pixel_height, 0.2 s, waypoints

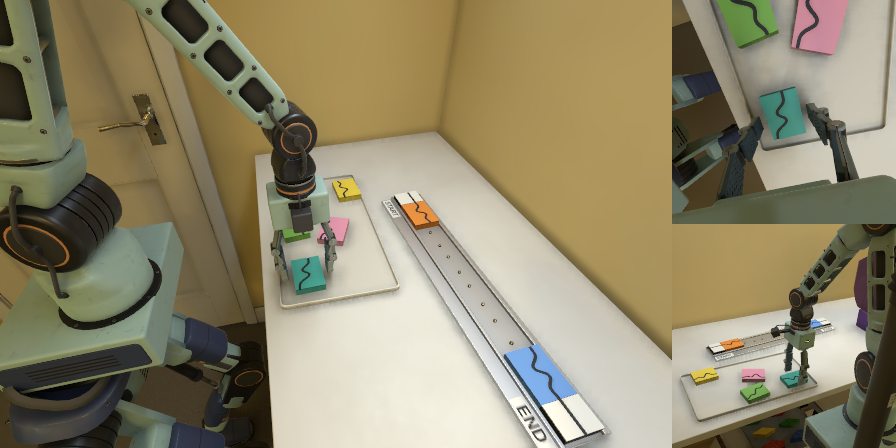R -76 487 464, 0 100 0, 98 0 22, 75. Base. Camera 526, -2 64 77, 100 4 0

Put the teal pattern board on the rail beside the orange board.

R306266036 B500500500
